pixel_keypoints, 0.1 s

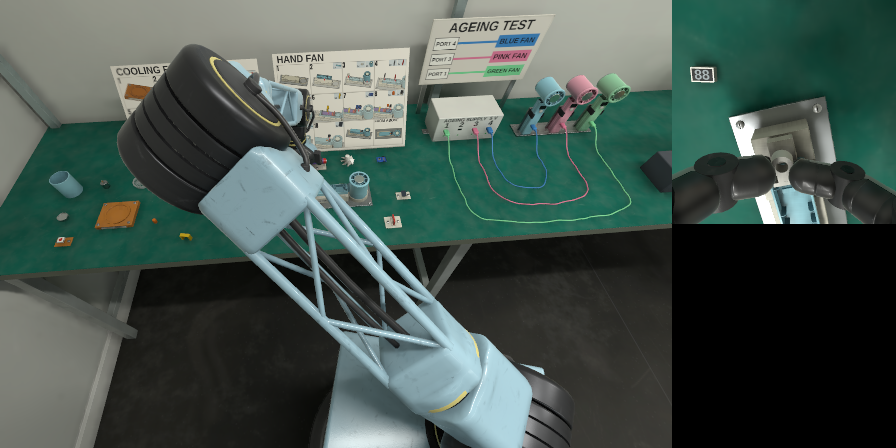R -104 -108 959, 0 56 83, 19 -81 55, 8, tips 0 -18 158, 30 111 167, 0 13 160, -30 113 166. Camera 796, 0 -55 -83

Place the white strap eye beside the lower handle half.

R460402504463450506465442501t500502499i500500500m500496499r500500500
